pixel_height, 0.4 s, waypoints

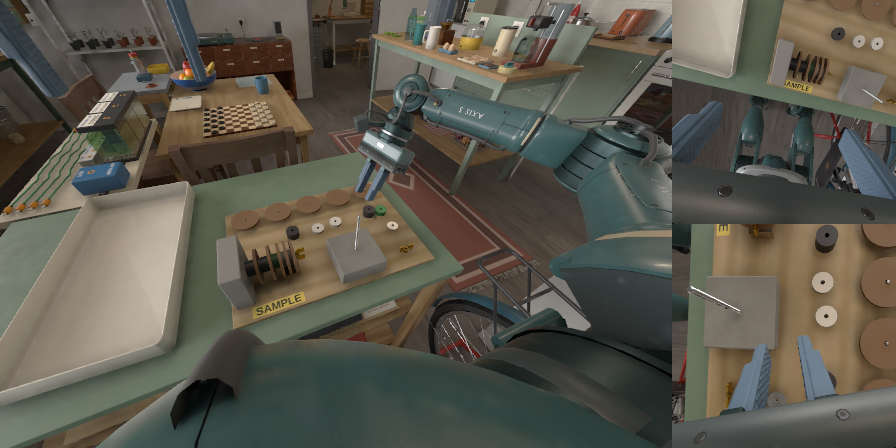R 68 337 424, -37 89 -25, -57 0 83, 26. L -196 60 254, 0 100 0, 93 0 37, 110. Base. Head -22 46. Camera 484, 0 73 69, 100 0 0

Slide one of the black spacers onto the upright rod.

R370193100500541500511 L127071424 E500500
